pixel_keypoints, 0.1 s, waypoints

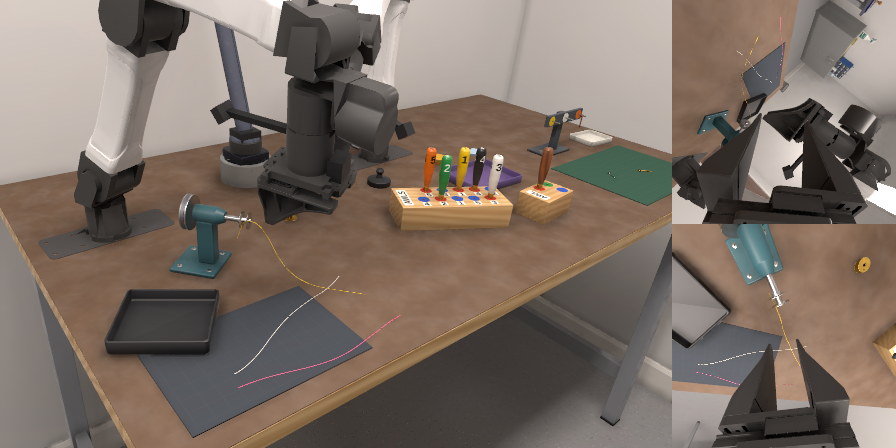R -80 -19 756, -8 76 64, 39 -57 72, 32. L 19 -102 826, -20 79 -58, 36 -49 -79, 56. Camera 463, 6 -88 -47

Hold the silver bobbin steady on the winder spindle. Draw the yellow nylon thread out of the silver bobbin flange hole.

R440362500429496498449460502 L515320501505376499489424500
